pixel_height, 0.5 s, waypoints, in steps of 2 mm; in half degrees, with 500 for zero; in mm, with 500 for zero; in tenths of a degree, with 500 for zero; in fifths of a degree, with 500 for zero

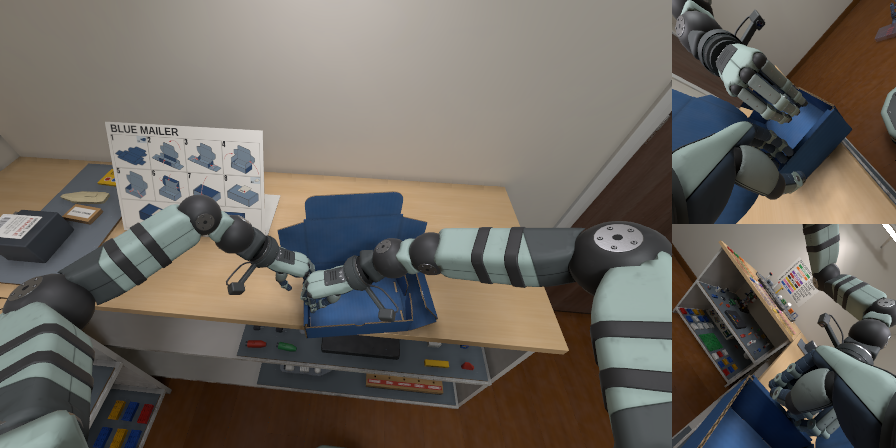R -44 587 292, -30 95 -2, -95 -30 -7, 0, tips 11 35 103, 18 41 105, 4 41 105, -11 42 102. L -87 610 353, 1 100 -1, -100 1 -7, 23, tips 13 -22 104, 18 -57 105, 4 -57 105, -11 -57 102. Base. Head 6 49. Camera 1513, 0 75 66, 100 0 0

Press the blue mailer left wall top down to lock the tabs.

R313305462500500500500t500502500i500500500m500499499r500501500 L296284452500499502502t500500500i500497501m500499501r500500500 B500500500
